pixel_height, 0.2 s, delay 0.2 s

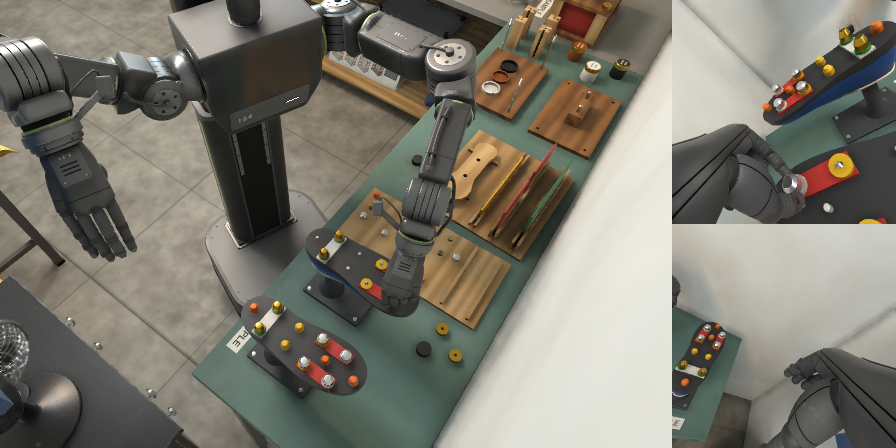R -284 538 362, 0 100 0, 52 0 -85, 81, tips 13 -10 103, 18 89 104, 3 90 105, -11 90 102, -24 88 86. L 114 815 386, 1 100 2, 35 -2 94, 9, tips 14 -24 105, 13 -54 105, 6 -37 55, -8 -33 49, -18 -33 45. Base. Camera 1015, 1 83 55, 100 -2 0

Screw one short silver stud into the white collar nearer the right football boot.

R113220476500500500500 L389294200498384500504t501503500i500497500m500501504r500500502l500500503 B500500500
